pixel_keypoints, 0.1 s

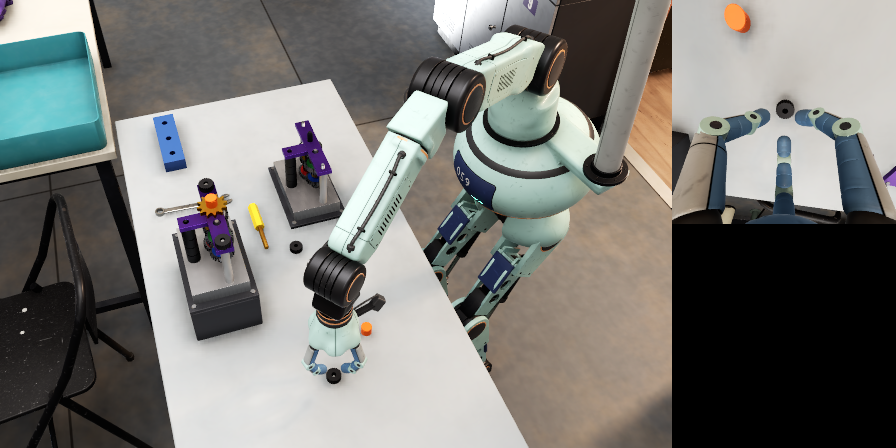R -4 246 1243, -1 66 75, 5 75 -66, 33, tips 0 -27 146, 20 11 146, -20 12 146. Base. Camera 1147, 1 -67 -75

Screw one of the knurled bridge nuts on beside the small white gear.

R497652505496686505497728502t500500500i503502501m497502501 B500500500
